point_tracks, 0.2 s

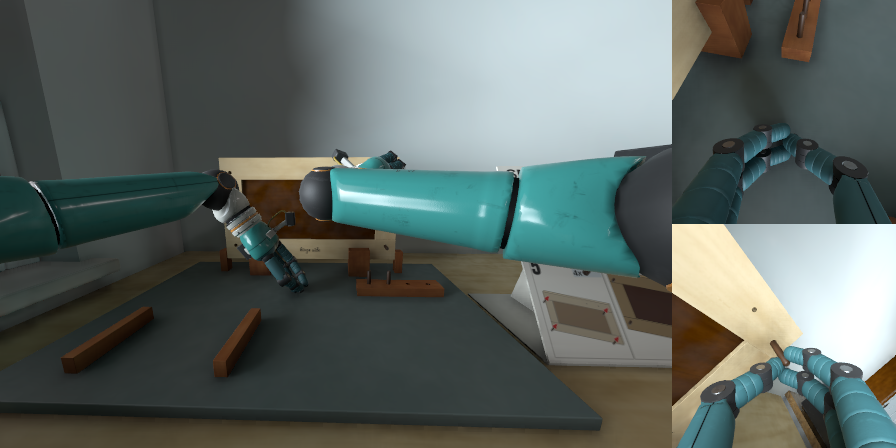R 121 -108 486, 58 -29 76, 44 -68 -59, 0, tips 0 -8 145, 12 8 147, -12 1 144. L -78 123 457, 58 78 24, 14 19 -97, 0, tips 0 8 144, 12 -2 146, -12 0 142. Base. Head 3 10. Camera 236, 0 -98 -18
0: (364.4, 181.2, 0.395)
1: (388.2, 177.0, 0.492)
2: (393.6, 169.5, 0.480)
3: (0.000, -0.008, 0.145)
4: (0.012, 0.008, 0.147)
5: (-0.012, 0.001, 0.144)
10: (258.3, 238.0, 0.428)
11: (296.8, 285.3, 0.447)
12: (297.0, 280.9, 0.467)
13: (0.000, 0.008, 0.144)
14: (0.012, -0.002, 0.146)
15: (-0.012, 0.000, 0.142)
base: (0.000, 0.000, 0.000)
head: (0.049, 0.180)

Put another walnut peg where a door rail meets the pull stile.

0: (363.9, 181.9, 0.402)
1: (387.5, 177.5, 0.499)
2: (392.8, 170.1, 0.488)
3: (0.000, 0.000, 0.141)
4: (0.012, -0.003, 0.142)
5: (-0.012, -0.001, 0.143)
10: (257.8, 245.4, 0.429)
11: (295.8, 293.0, 0.447)
12: (296.1, 288.3, 0.466)
13: (0.000, 0.007, 0.144)
15: (-0.012, -0.004, 0.145)
head: (0.047, 0.180)
